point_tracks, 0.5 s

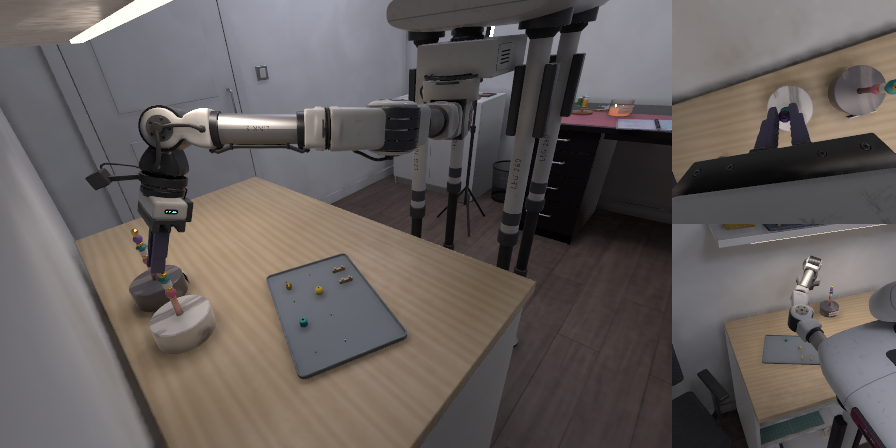R -305 65 554, -21 95 23, -63 -31 71, 16. Base. Camera 458, -9 -87 -48
0: (161.7, 192.9, 0.526)
1: (157.8, 265.8, 0.541)
2: (152.7, 257.5, 0.566)
base: (0.000, 0.000, 0.000)

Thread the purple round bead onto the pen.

0: (162.5, 195.0, 0.529)
1: (159.8, 269.6, 0.538)
2: (152.4, 257.3, 0.575)
